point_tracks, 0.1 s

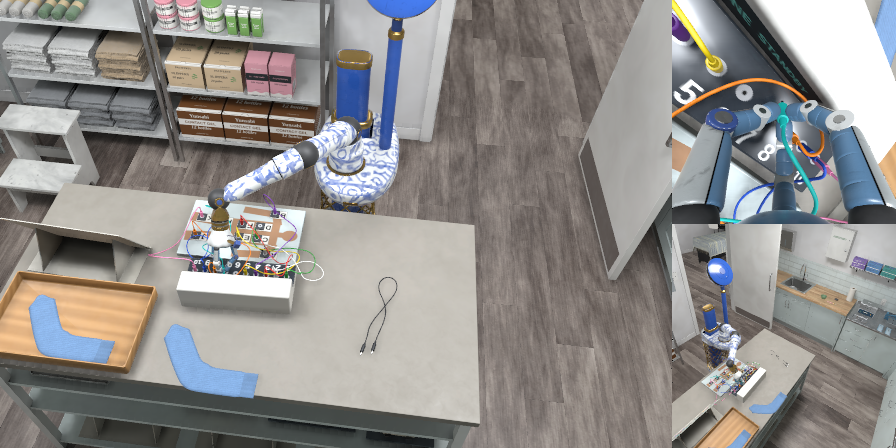R -394 155 2105, -2 94 33, -96 8 -28, 6, tips 0 -13 145, 9 5 144, -9 5 144. Base. Camera 1796, 1 -65 -76
0: (219.8, 235.2, 2.066)
1: (225.2, 267.2, 2.109)
2: (217.6, 268.0, 2.102)
3: (0.000, -0.013, 0.145)
4: (0.009, 0.005, 0.144)
5: (-0.009, 0.005, 0.144)
base: (0.000, 0.000, 0.000)

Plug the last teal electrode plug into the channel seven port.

0: (220.2, 235.4, 2.059)
1: (224.4, 267.1, 2.106)
2: (218.6, 267.7, 2.100)
3: (0.000, 0.000, 0.138)
4: (-0.006, -0.003, 0.134)
5: (0.006, -0.004, 0.134)
